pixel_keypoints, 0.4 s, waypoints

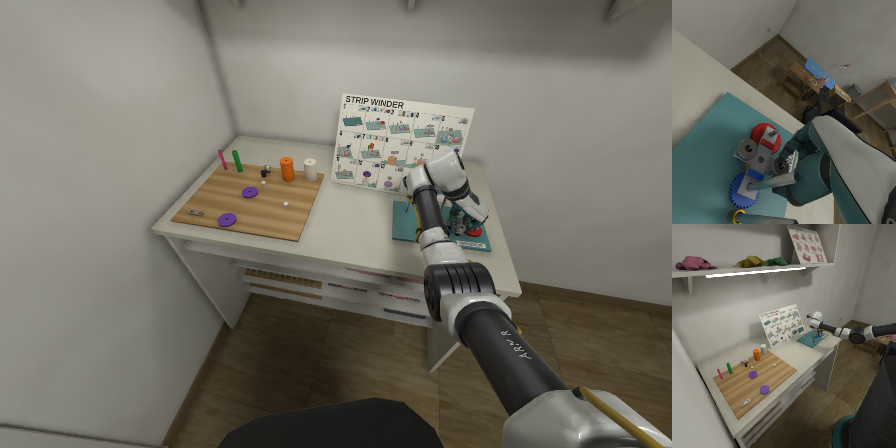R 363 7 754, -1 68 73, 97 17 -15, 12, tips 14 28 124, 15 66 126, 7 44 63, -10 41 57, -22 40 52. Base. Head -8 43. Camera 598, 1 -69 -72

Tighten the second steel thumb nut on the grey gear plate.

R641453496619504484629498508t500498500i500502500m500500502r500499501l501500501 B500500500
